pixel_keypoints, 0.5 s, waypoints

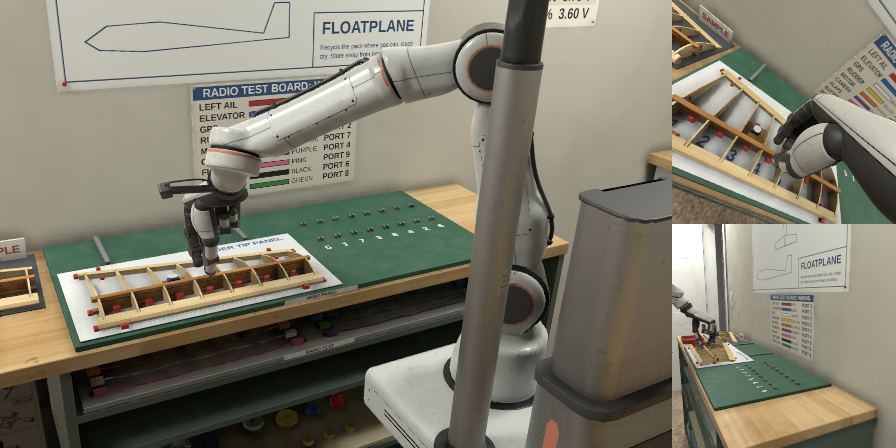R -244 69 1302, -3 90 43, -44 -39 81, 16, tips 21 47 177, 34 84 179, 9 85 178, -14 60 81, -31 58 74. Camera 669, 4 -92 -40

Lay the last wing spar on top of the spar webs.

R372397455379497455371484459t500501499i500501499m500502500r500498511l501497507
